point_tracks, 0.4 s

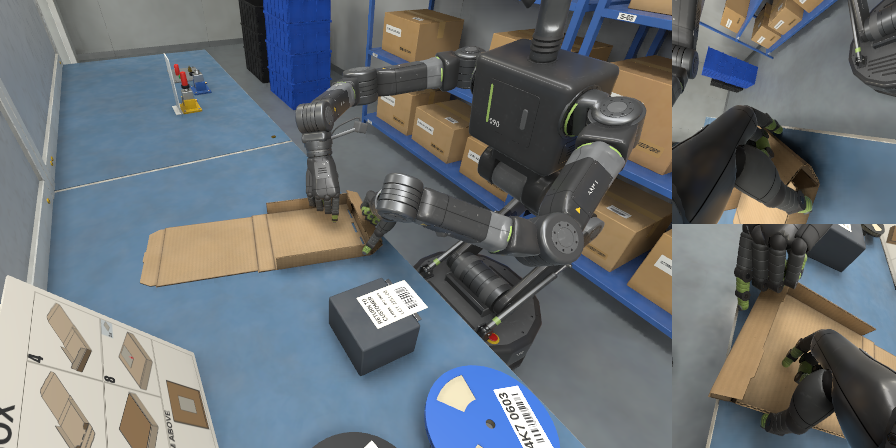R -8 -40 949, 7 62 78, 11 78 -62, 45, tips 14 2 124, 16 80 125, 6 43 73, -10 40 65, -21 40 58. L 82 20 864, -37 63 69, -30 62 -72, 63, tips 16 7 124, 15 -98 125, 6 -43 74, -10 -40 66, -22 -39 59. Base. Camera 1386, 2 -78 -62
0: (327.7, 172.2, 0.855)
1: (330.4, 197.4, 0.970)
2: (333.0, 217.1, 0.929)
3: (0.014, 0.002, 0.124)
4: (0.016, 0.080, 0.125)
5: (0.006, 0.043, 0.073)
6: (-0.010, 0.040, 0.065)
7: (-0.021, 0.040, 0.058)
10: (396.6, 196.2, 0.782)
11: (366.8, 244.0, 0.834)
12: (375.3, 220.7, 0.894)
13: (0.016, 0.007, 0.124)
14: (0.015, -0.098, 0.125)
15: (0.006, -0.043, 0.074)
16: (-0.010, -0.040, 0.066)
17: (-0.022, -0.039, 0.059)
base: (0.000, 0.000, 0.000)

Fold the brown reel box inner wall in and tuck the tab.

0: (328.0, 174.6, 0.858)
1: (330.7, 199.3, 0.972)
2: (333.2, 218.2, 0.934)
3: (0.015, 0.007, 0.124)
4: (0.015, 0.083, 0.125)
10: (389.6, 192.3, 0.788)
11: (365.3, 240.3, 0.844)
12: (365.2, 220.1, 0.891)
13: (0.015, -0.009, 0.126)
17: (-0.021, -0.039, 0.060)
